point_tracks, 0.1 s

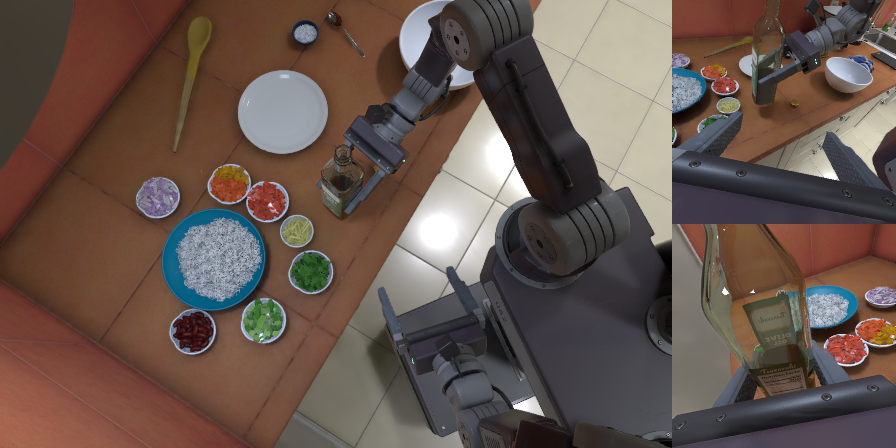R 3 -55 1034, -59 73 34, -73 -66 17, 62. L 137 104 923, -25 -65 72, 96 -28 7, 110. Camera 1144, 0 -24 -97
0: (376.1, 143.8, 0.994)
1: (352.6, 208.2, 1.027)
2: (320.8, 179.7, 1.041)
10: (445.0, 343.4, 0.837)
11: (453.4, 274.1, 0.928)
12: (380.0, 296.7, 0.918)

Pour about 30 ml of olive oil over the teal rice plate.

0: (376.5, 143.7, 0.993)
1: (350.8, 206.2, 1.027)
2: (323.1, 181.2, 1.039)
10: (445.1, 343.5, 0.837)
11: (453.5, 274.2, 0.927)
12: (380.1, 296.8, 0.917)
